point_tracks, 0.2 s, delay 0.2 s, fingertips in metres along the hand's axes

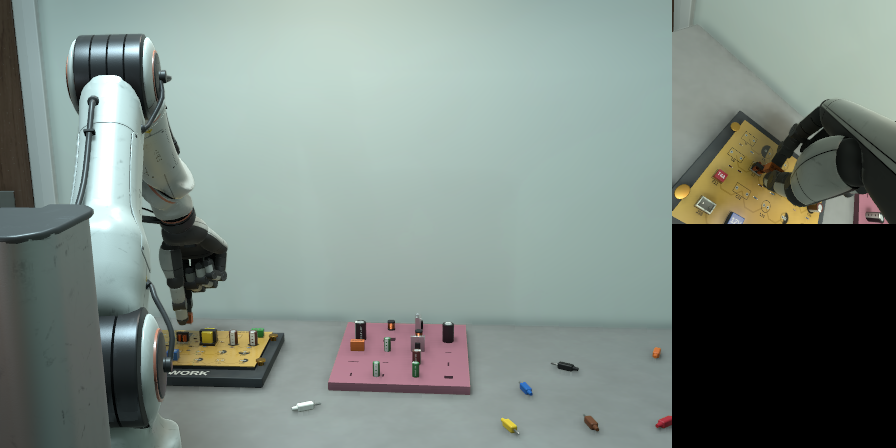R -279 165 1525, 8 99 11, 10 -11 99, 0, tips 30 52 178, 31 82 177, 8 57 91, -14 53 83, -30 54 77. Base. Camera 593, -3 -97 -23
0: (181.4, 247.6, 1.513)
1: (186.3, 311.4, 1.515)
2: (189.3, 309.0, 1.535)
3 thumb: (0.030, 0.052, 0.178)
4 index: (0.031, 0.082, 0.177)
5 middle: (0.008, 0.057, 0.091)
6 ring: (-0.014, 0.053, 0.083)
7 little: (-0.030, 0.054, 0.077)
base: (0.000, 0.000, 0.000)

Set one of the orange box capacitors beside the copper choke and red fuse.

0: (157.1, 258.1, 1.531)
1: (161.5, 321.2, 1.533)
2: (164.7, 318.9, 1.553)
3 thumb: (0.031, 0.057, 0.176)
4 index: (0.030, 0.078, 0.176)
5 middle: (0.008, 0.058, 0.091)
6 ring: (-0.014, 0.054, 0.083)
7 little: (-0.029, 0.053, 0.078)
